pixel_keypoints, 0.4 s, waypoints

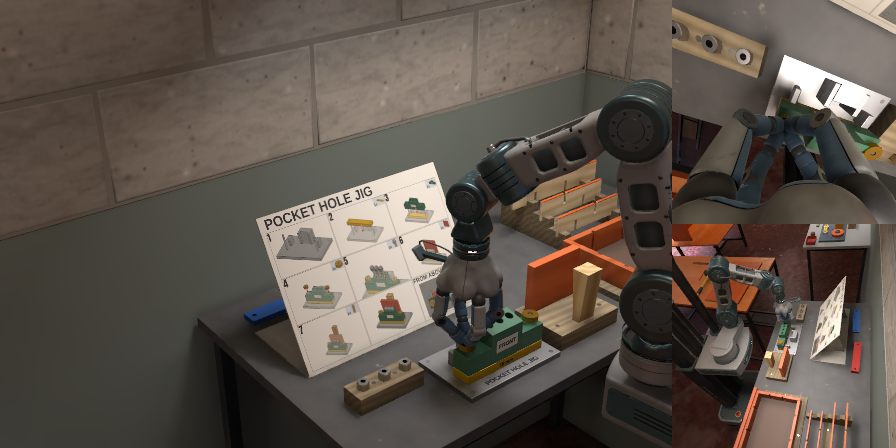R 225 190 1476, 3 90 43, 98 -11 16, 4, tips 0 -11 155, 12 0 155, 0 11 155, -11 0 155. Base. Camera 926, -4 -90 -44

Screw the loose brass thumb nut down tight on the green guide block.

R633577502622667504639668499t500498501i502500501m500502501r498500501 B500500500
